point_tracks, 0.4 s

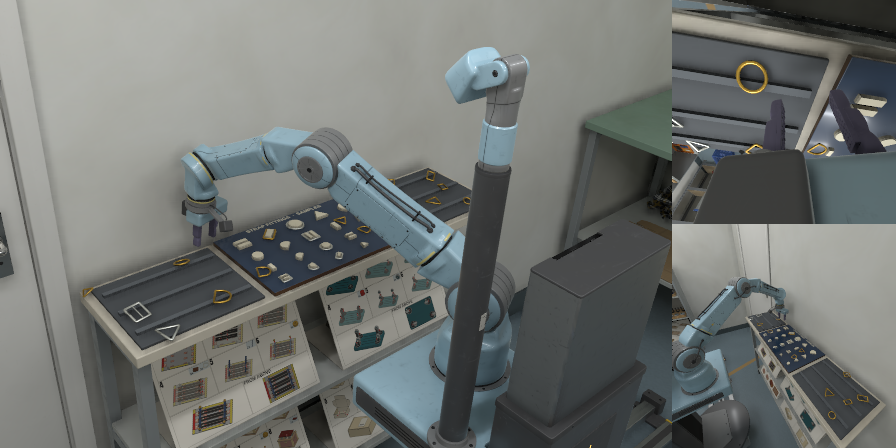R -321 37 1770, -14 85 51, 50 -38 78, 45. Base. Camera 1847, 3 -86 -51
0: (200.3, 194.3, 1.709)
1: (188.6, 244.5, 1.744)
2: (206.6, 233.5, 1.795)
base: (0.000, 0.000, 0.000)

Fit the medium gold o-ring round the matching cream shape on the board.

0: (173.4, 205.3, 1.689)
1: (160.5, 255.0, 1.726)
2: (182.6, 245.4, 1.772)
